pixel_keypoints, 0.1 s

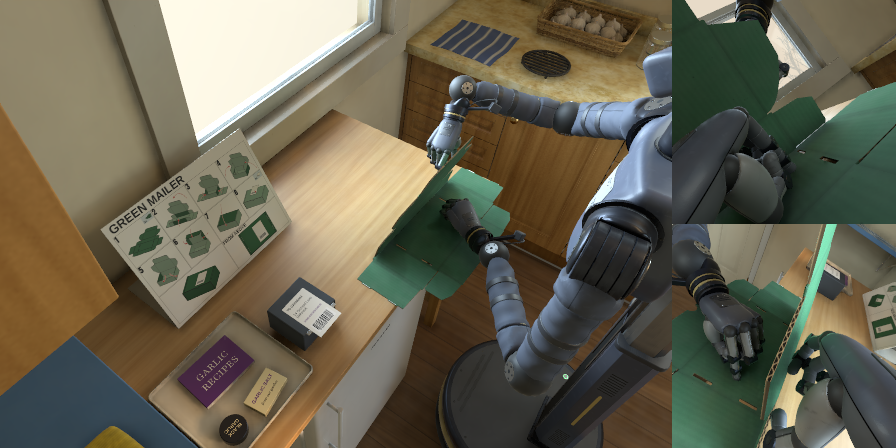R 313 -151 1398, 10 78 62, -59 55 -59, 25, tips 16 19 107, 16 74 107, 6 44 75, -10 40 66, -21 39 59. L 329 -35 1422, -26 -5 96, 26 96 12, 0, tips 21 -44 80, 17 -48 125, 6 -44 74, -10 -40 66, -23 -39 60. Base. Camera 1957, 0 -65 -76

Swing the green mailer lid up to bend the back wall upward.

R611380508615428509607442505t500500500i500501500m500500500r500500500l501500500 L635483503613487503612477503t500500500i501505498m500500500r500500500l500500500 B500500500
